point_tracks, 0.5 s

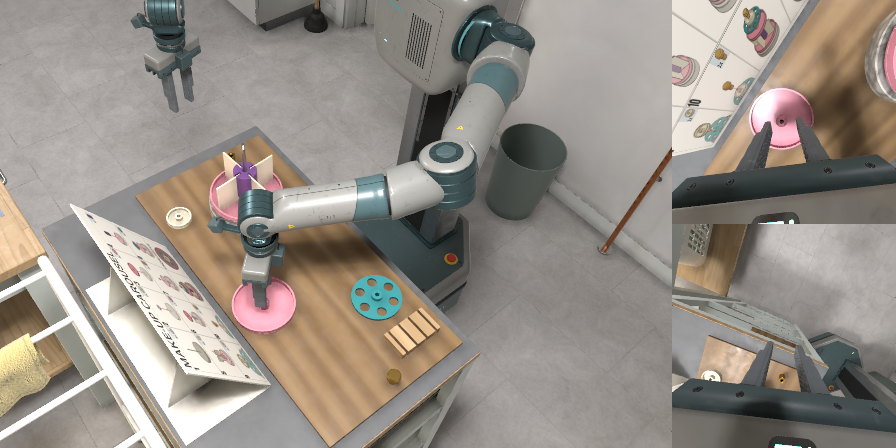R -379 -301 1516, -6 61 79, 59 -62 52, 40. L -152 139 1290, -6 61 79, 11 -78 61, 45. Base. Camera 1175, 6 -61 -79
0: (173.1, 60.0, 1.421)
1: (171.3, 106.4, 1.500)
2: (189.0, 93.8, 1.531)
10: (260.2, 257.4, 1.195)
11: (265.0, 276.8, 1.310)
12: (259.3, 303.2, 1.270)
base: (0.000, 0.000, 0.000)

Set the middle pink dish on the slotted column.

0: (173.1, 59.9, 1.421)
1: (171.3, 106.3, 1.500)
2: (189.0, 93.7, 1.531)
10: (259.5, 258.9, 1.195)
11: (264.3, 278.3, 1.309)
12: (258.7, 304.8, 1.270)
